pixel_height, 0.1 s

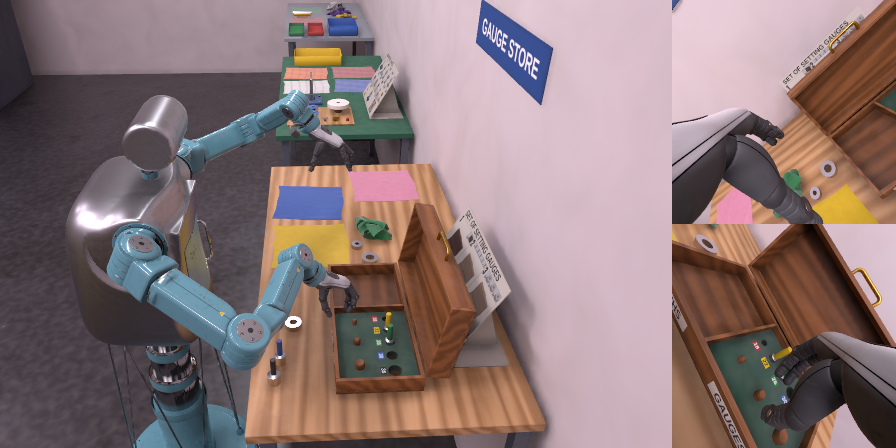R 10 1002 1147, 9 99 -12, 91 -3 40, 38, tips 15 20 125, 24 73 125, 7 73 125. L -13 760 1524, 0 100 0, -100 0 -7, 96, tips 15 12 123, 21 -106 124, 4 -106 125. Base. Camera 1143, 0 53 84, 100 0 0

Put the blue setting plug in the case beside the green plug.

R320314139504489504501t500500500i500500500m500499500 L330167383500500500500 B500500500
